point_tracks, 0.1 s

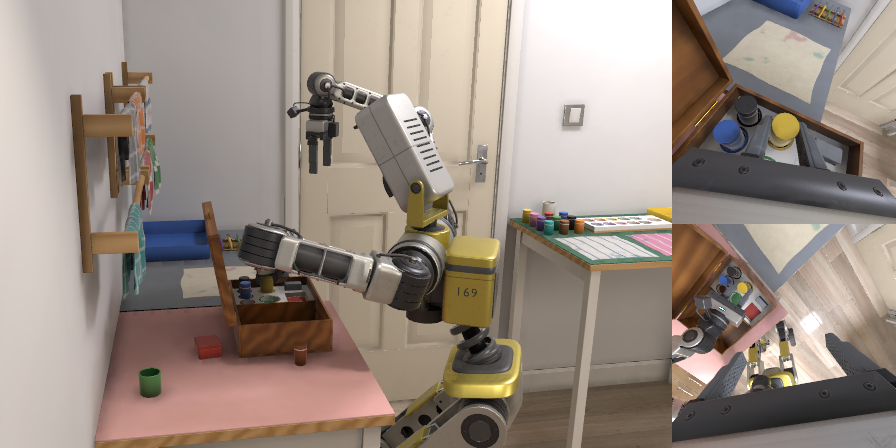R -41 -154 1926, -2 97 25, 27 -24 93, 110. L -180 141 1919, -35 44 83, 90 -10 43, 33. Base. Camera 716, 2 -97 -25
0: (320.0, 118.1, 1.896)
1: (311.9, 168.3, 1.866)
2: (326.4, 160.1, 1.987)
10: (279.1, 258.6, 1.820)
11: (275.4, 275.8, 1.930)
12: (256.3, 278.6, 1.907)
base: (0.000, 0.000, 0.000)

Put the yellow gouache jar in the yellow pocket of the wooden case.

10: (279.1, 260.9, 1.821)
11: (274.6, 278.1, 1.931)
12: (257.2, 280.6, 1.910)
